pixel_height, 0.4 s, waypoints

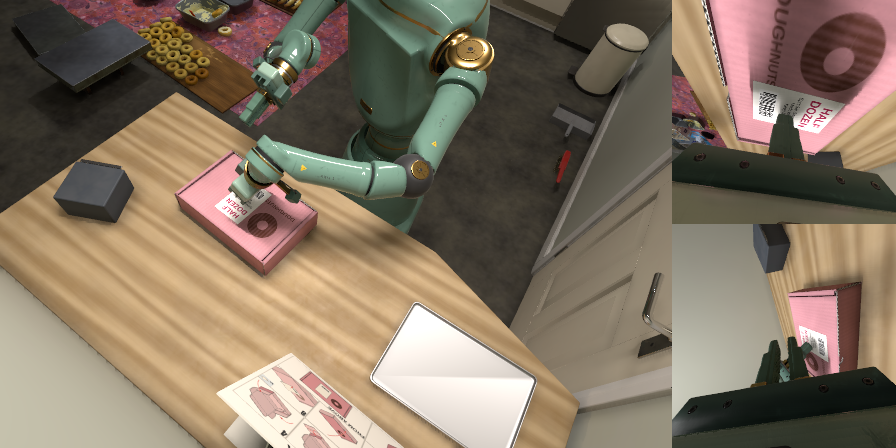R -148 692 702, -57 41 -72, 25 91 32, 12. L -144 786 560, -34 90 27, -61 0 -79, 0. Base. Camera 873, 7 85 52, 100 -8 0

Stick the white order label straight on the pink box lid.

R247118180 L253186083500500500500 B500500500
